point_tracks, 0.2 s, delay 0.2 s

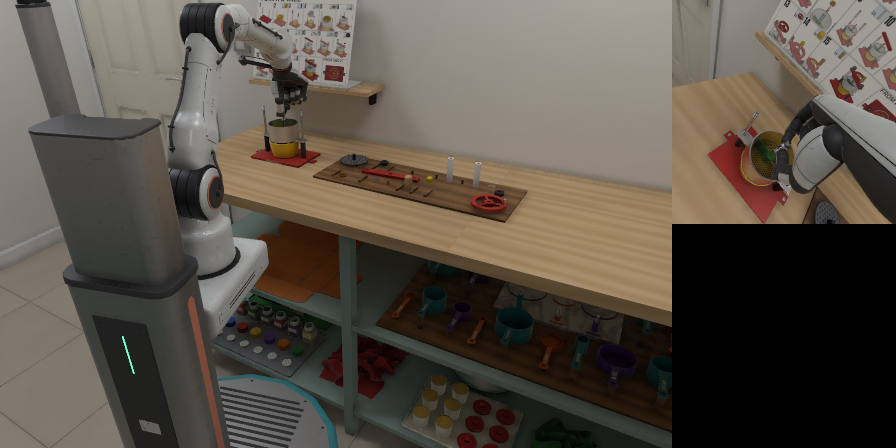R -178 -373 1718, -2 87 50, 20 -49 85, 3, tips 25 49 154, 26 82 156, 9 64 89, -14 61 80, -32 60 72. Base. Camera 1495, -3 -88 -48
0: (282.3, 79.6, 1.658)
1: (282.6, 115.8, 1.708)
2: (284.4, 113.8, 1.727)
3: (0.025, 0.049, 0.154)
4: (0.026, 0.082, 0.156)
5: (0.009, 0.064, 0.089)
6: (-0.014, 0.061, 0.080)
7: (-0.032, 0.060, 0.072)
base: (0.000, 0.000, 0.000)

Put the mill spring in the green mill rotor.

0: (283.0, 88.5, 1.671)
1: (283.3, 123.9, 1.723)
2: (285.0, 122.1, 1.740)
3: (0.025, 0.053, 0.153)
4: (0.026, 0.079, 0.155)
6: (-0.015, 0.061, 0.080)
7: (-0.031, 0.060, 0.072)
